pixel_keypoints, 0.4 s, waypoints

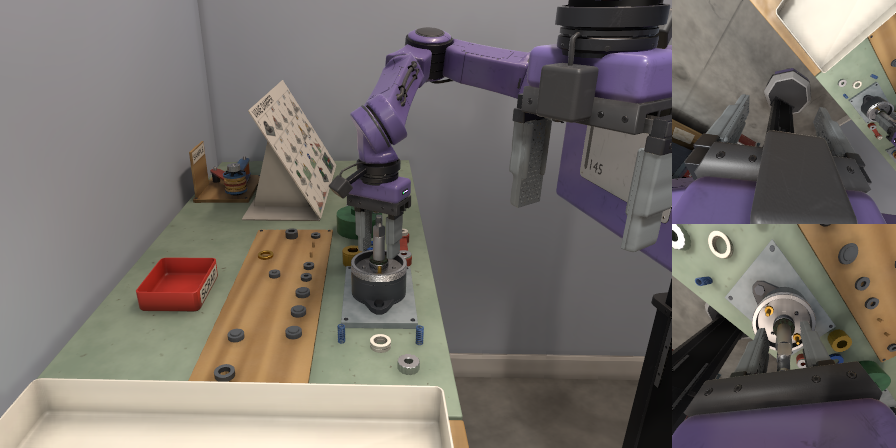R 73 37 911, 4 91 41, -82 -21 53, 45. L 194 -12 427, 3 92 40, -51 -33 80, 94. Base. Camera 500, -3 -91 -41

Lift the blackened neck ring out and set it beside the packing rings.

R541445508558550507525537507 L765243501 B500500500
